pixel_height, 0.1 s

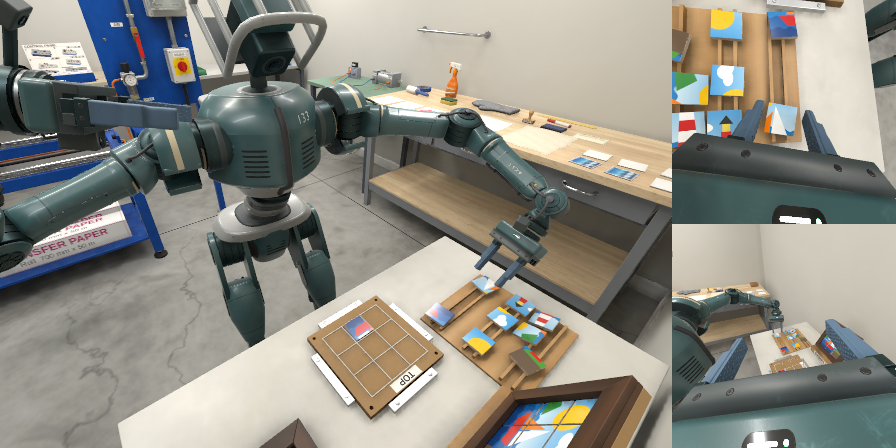R -188 115 388, 96 17 24, 28 -23 -93, 110. L 376 544 581, -54 81 -23, -41 -1 91, 54. Base. Camera 603, 1 57 82, 100 -1 0

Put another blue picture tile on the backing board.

R174115488 L489274054500500499500 B500500500
